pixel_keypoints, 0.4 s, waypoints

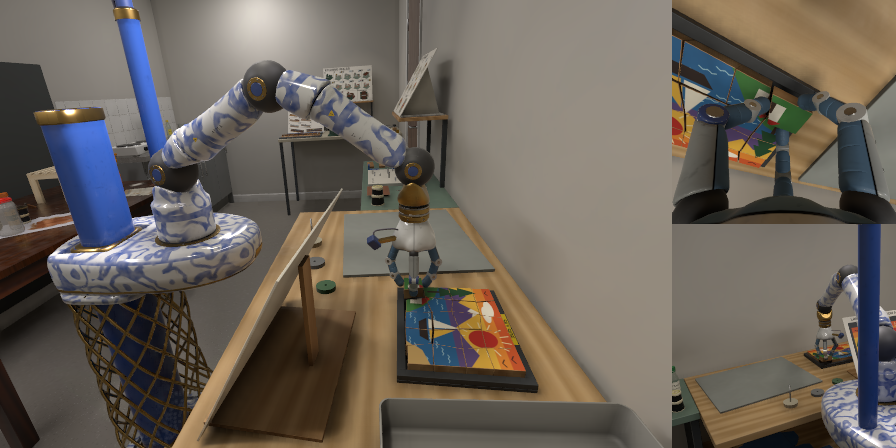R 165 128 756, 7 94 35, 19 -35 92, 39, tips 0 -26 145, 25 12 145, -25 12 146. Base. Camera 448, -6 -93 -35

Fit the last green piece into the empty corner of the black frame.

R568513531576599513575587497t500500500i493499498m507499498
